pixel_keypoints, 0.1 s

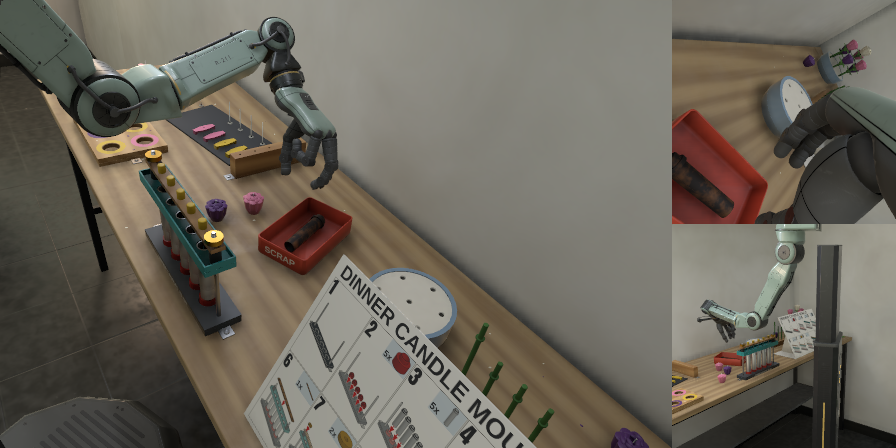R -67 -102 963, -25 91 32, 84 37 -41, 60, tips 19 17 149, 31 95 150, 8 96 150, -13 48 80. Base. Camera 689, 11 -78 -61

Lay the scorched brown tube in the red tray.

R480337499450413501483434498t500500500i500500500m500500500r500500500 B500500500
